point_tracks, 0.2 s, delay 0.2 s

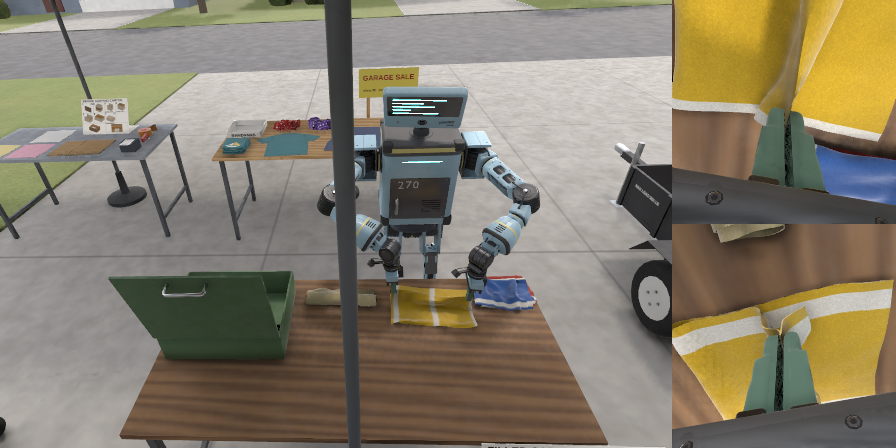R 241 273 1700, 15 82 55, 11 -57 82, 2. L 539 297 1656, -4 82 57, 13 -56 82, 2. Base. Camera 1265, -5 -83 -56
0: (390.7, 266.5, 1.634)
1: (392.9, 290.4, 1.691)
2: (392.8, 286.6, 1.709)
10: (474.8, 273.9, 1.588)
11: (467.4, 294.2, 1.665)
12: (468.1, 298.1, 1.647)
base: (0.000, 0.000, 0.000)

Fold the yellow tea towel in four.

0: (393.5, 267.9, 1.667)
1: (393.2, 291.0, 1.726)
2: (393.2, 287.7, 1.742)
10: (470.5, 274.1, 1.616)
11: (466.2, 294.4, 1.692)
12: (466.7, 297.8, 1.675)
